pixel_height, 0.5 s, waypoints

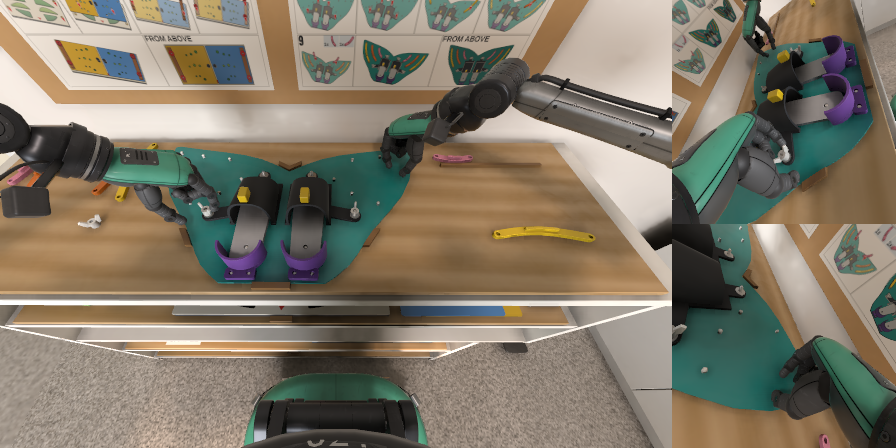R 127 356 393, 0 100 1, -70 -1 72, 9, tips 14 30 124, 15 65 125, 6 44 74, -10 41 66, -21 39 60. L -245 338 259, 0 100 1, -87 0 -49, 22, tips 15 -23 125, 14 -77 126, 7 -43 74, -10 -40 66, -21 -39 60. Base. Head 0 43. Camera 386, 0 82 57, 100 0 0

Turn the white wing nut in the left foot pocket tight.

R396169024499501499503t500498500i500499500m500500500l500500500 L188217048500500500497t500500500i501506500m500500500l501500500 B500500500 E500499
